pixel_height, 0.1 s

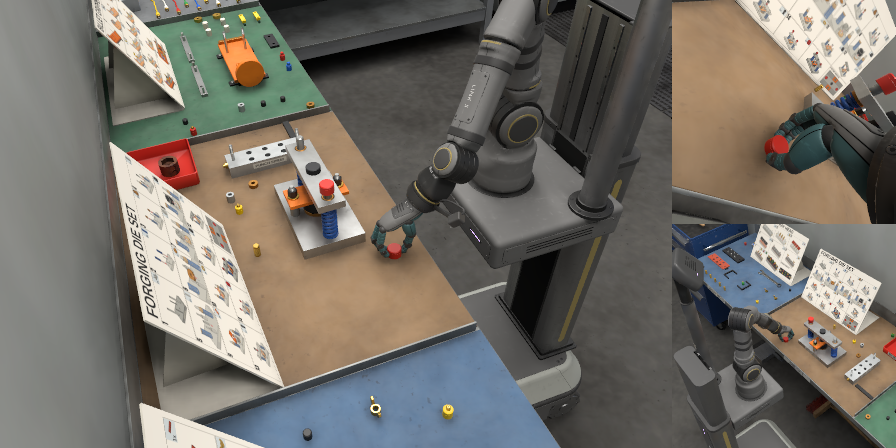R 71 809 781, 0 100 1, -100 0 -9, 21, tips 13 22 104, 20 56 105, 5 56 105. Base. Camera 825, -4 69 73, 100 5 0

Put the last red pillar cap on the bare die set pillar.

R394239041500500500485t501512497i499494499m500494498 B500500500
